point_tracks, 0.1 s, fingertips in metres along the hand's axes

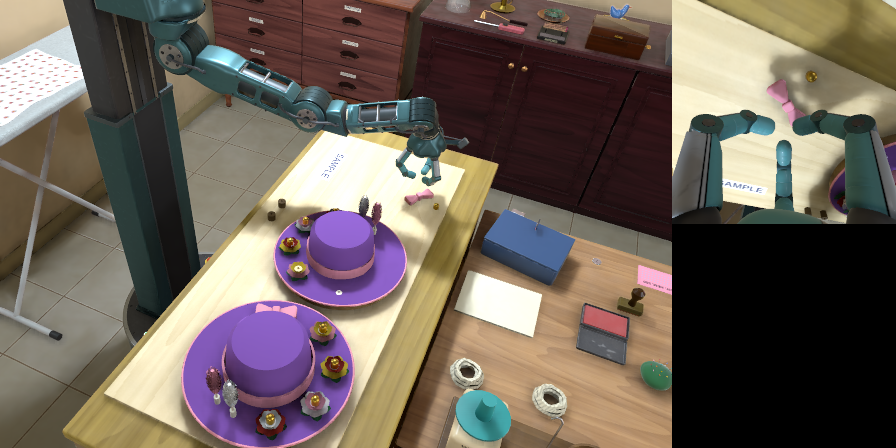R 223 -121 1518, -5 74 67, -54 55 -64, 24, tips 0 -20 136, 17 10 136, -18 10 137. Base. Camera 1001, 5 -73 -68
0: (426.3, 139.7, 1.437)
1: (422.9, 173.4, 1.532)
2: (415.6, 181.6, 1.504)
3 thumb: (0.000, -0.020, 0.136)
4 index: (0.017, 0.010, 0.136)
5 middle: (-0.018, 0.010, 0.137)
base: (0.000, 0.000, 0.000)

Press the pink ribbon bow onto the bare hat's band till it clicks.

0: (425.8, 142.7, 1.444)
1: (422.4, 176.0, 1.538)
2: (415.1, 184.2, 1.511)
